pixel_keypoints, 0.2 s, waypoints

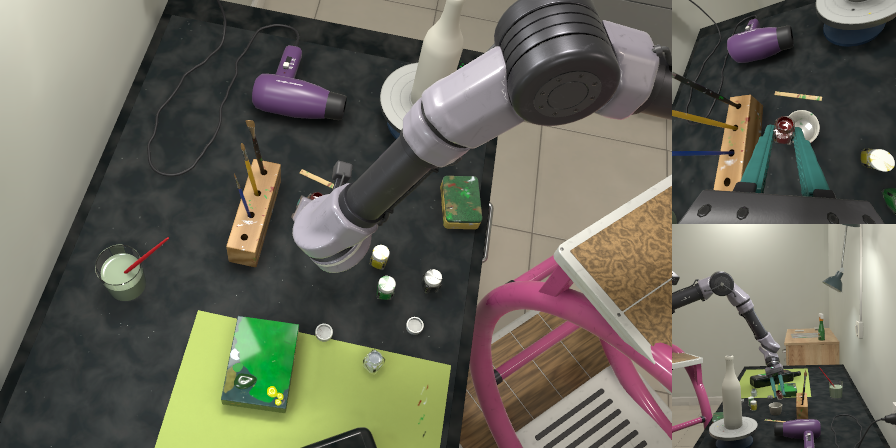R -39 -28 1265, -14 -17 98, 89 40 20, 27. Camera 1190, 6 -47 -88

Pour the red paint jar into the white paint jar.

R485491500471470502482477498
